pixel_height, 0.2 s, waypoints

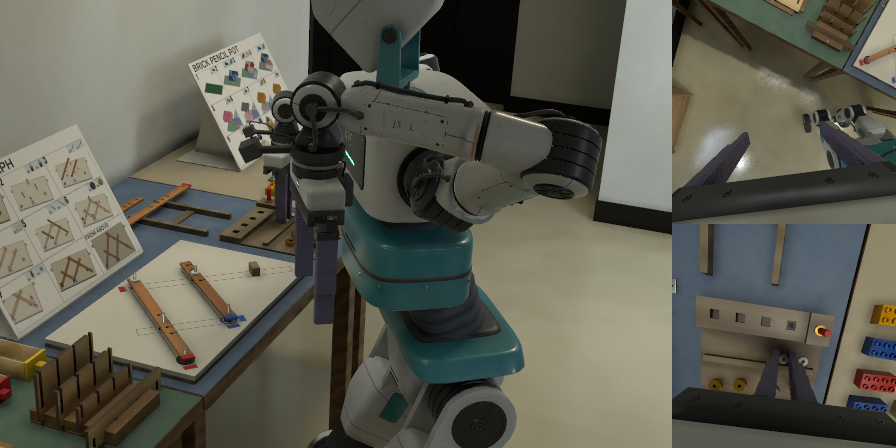R -87 923 2225, 0 100 0, 37 0 93, 17. L -8 622 1247, 0 100 0, -21 0 98, 128. Base. Camera 942, 1 39 92, 100 -4 0

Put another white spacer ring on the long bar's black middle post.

R283209033500500500483 B500500500
